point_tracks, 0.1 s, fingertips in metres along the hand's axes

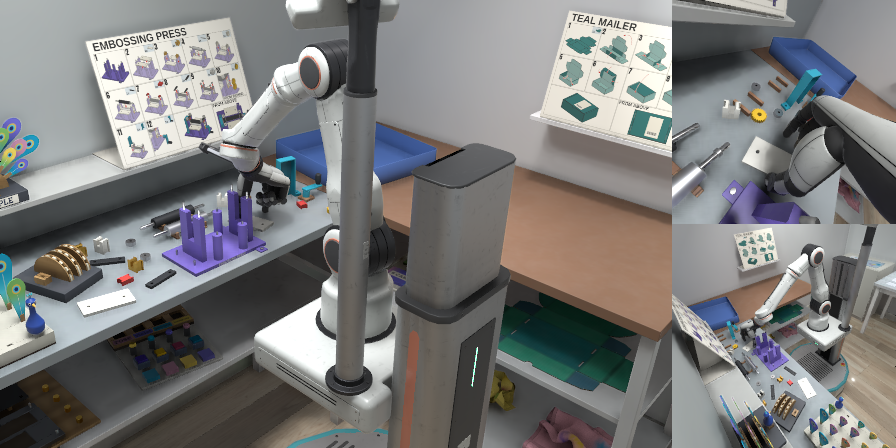R -218 -29 1934, -15 85 51, 49 -39 78, 52, tips 21 16 177, 21 117 178, 9 62 106, -15 57 94, -31 56 85. Base. Camera 889, 2 -89 -46
0: (258.2, 173.1, 1.873)
1: (246.1, 217.5, 1.906)
2: (261.6, 207.4, 1.963)
3 thumb: (0.021, 0.016, 0.177)
4 index: (0.021, 0.117, 0.178)
5 middle: (0.009, 0.062, 0.106)
6 ring: (-0.015, 0.057, 0.094)
7 little: (-0.031, 0.056, 0.085)
base: (0.000, 0.000, 0.000)

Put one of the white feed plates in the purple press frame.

0: (259.6, 172.4, 1.879)
1: (247.5, 216.7, 1.912)
2: (263.0, 206.7, 1.969)
7 little: (-0.030, 0.056, 0.085)
